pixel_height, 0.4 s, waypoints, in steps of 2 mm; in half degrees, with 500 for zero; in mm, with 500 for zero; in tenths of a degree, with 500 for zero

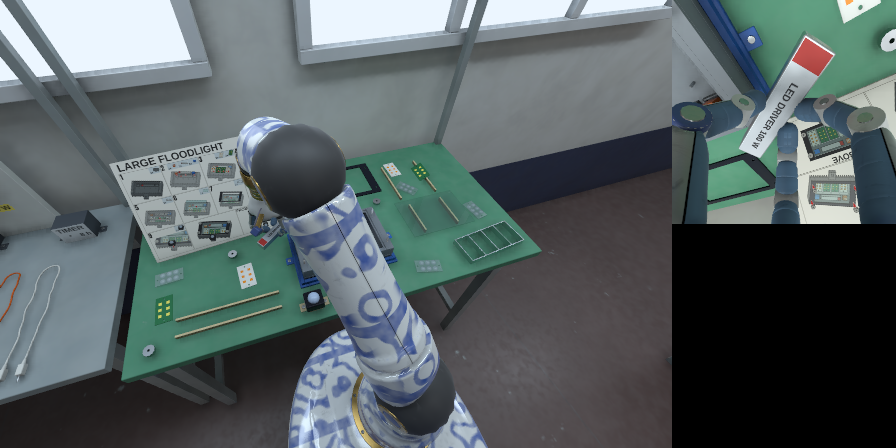R -173 613 497, -3 100 8, -81 -7 59, 22, tips 0 -24 147, 13 11 144, -12 11 144. Base. Camera 1538, 0 77 64, 100 0 0

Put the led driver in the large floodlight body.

R310211471502543504485t500513494i496493497m506492496 B500500500
